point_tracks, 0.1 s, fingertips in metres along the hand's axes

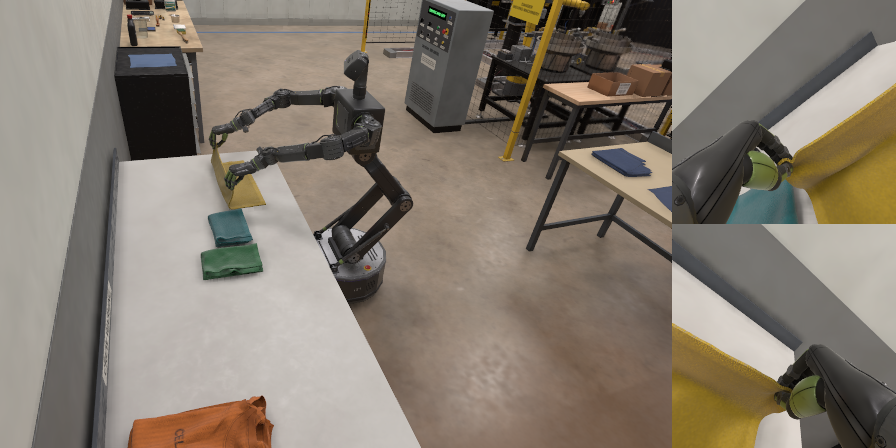R -618 -393 2308, -46 80 40, -83 -21 -52, 0, tips 13 38 124, 21 49 125, 2 47 126, -13 47 122, -27 49 110. L -465 -172 2021, -45 80 40, 83 21 52, 0, tips 15 -43 123, 20 -56 126, 4 -55 126, -12 -49 121, -28 -50 110. Base. Camera 2001, 8 -81 -58
0: (221.8, 124.7, 2.260)
1: (215.3, 146.2, 2.313)
2: (211.5, 145.0, 2.302)
3 thumb: (0.013, 0.038, 0.124)
4 index: (0.021, 0.049, 0.125)
5 middle: (0.002, 0.047, 0.126)
6 ring: (-0.013, 0.047, 0.122)
7 little: (-0.027, 0.049, 0.110)
10: (240.3, 161.3, 1.973)
11: (232.5, 184.9, 2.026)
12: (228.3, 183.7, 2.016)
13 thumb: (0.015, -0.043, 0.123)
14 index: (0.020, -0.056, 0.126)
15 middle: (0.004, -0.055, 0.126)
16 ring: (-0.012, -0.049, 0.121)
17 little: (-0.028, -0.050, 0.110)
base: (0.000, 0.000, 0.000)

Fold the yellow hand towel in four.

0: (225.6, 127.3, 2.275)
1: (218.1, 148.3, 2.325)
2: (214.4, 147.0, 2.314)
3 thumb: (0.018, 0.059, 0.115)
4 index: (0.020, 0.034, 0.119)
5 middle: (0.005, 0.041, 0.122)
10: (245.2, 164.0, 1.988)
11: (236.3, 187.1, 2.039)
12: (232.1, 185.9, 2.028)
13 thumb: (0.018, -0.062, 0.114)
14 index: (0.020, -0.041, 0.120)
15 middle: (0.004, -0.049, 0.123)
